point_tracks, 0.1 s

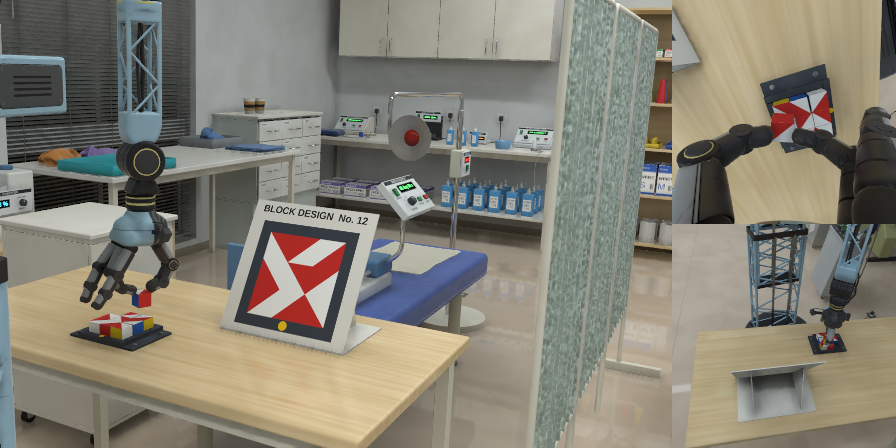R -409 142 1583, -5 98 18, -73 9 -68, 22, tips 0 -25 158, 30 110 169, 0 20 160, -30 106 171. Camera 559, 3 -98 -20
0: (139.6, 234.7, 1.561)
1: (148.7, 289.3, 1.597)
2: (130.5, 292.3, 1.569)
3: (0.000, -0.025, 0.158)
4: (0.030, 0.110, 0.169)
5: (0.000, 0.020, 0.160)
6: (-0.030, 0.106, 0.171)

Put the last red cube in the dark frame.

0: (124.4, 234.0, 1.581)
1: (129.9, 288.2, 1.614)
2: (119.8, 290.8, 1.591)
3: (0.000, -0.022, 0.157)
4: (0.030, 0.114, 0.166)
5: (0.000, 0.015, 0.158)
